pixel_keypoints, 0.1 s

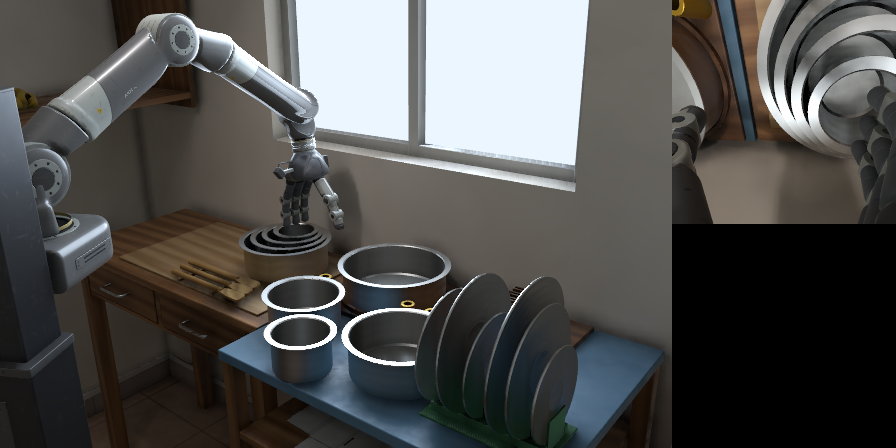R -52 -13 1735, 15 97 21, -65 -7 76, 150, tips 0 -88 176, 30 86 178, 0 86 178, -30 85 178. Base. Camera 721, -4 -94 -34

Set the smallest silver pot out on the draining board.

R470422502500494500457488503t500500500i500499500m500500500r500500500 B500500500
